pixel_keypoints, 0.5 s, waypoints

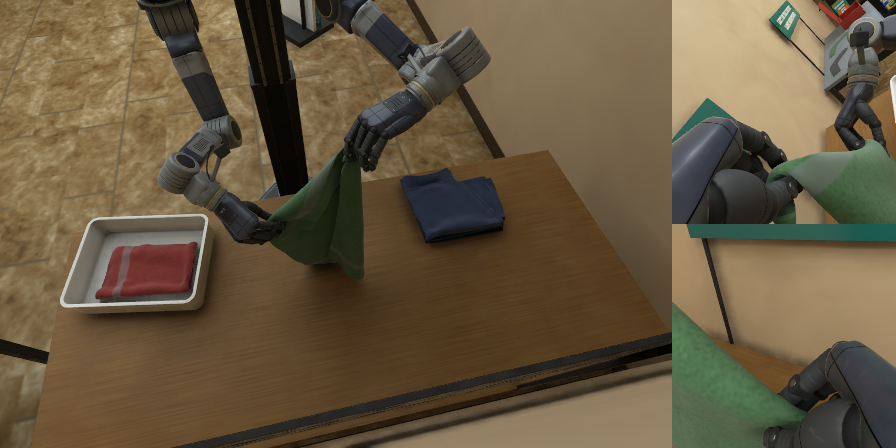R -135 3 826, 67 19 72, 41 71 -57, 0, tips 15 37 125, 23 53 126, 5 52 127, -12 47 121, -27 49 109. L 53 -126 678, -28 71 65, 83 -15 53, 0, tips 25 -57 120, 21 -74 125, 5 -46 125, -13 -56 122, -28 -58 109. Base. Camera 1079, -1 -50 -86

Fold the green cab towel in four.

R386475439430505443432512446t503529488i497483493m499489494r500500500l500500500 L557324487539414484532417481t494490494i500507499m500505498r500498500l500500500 B500500500
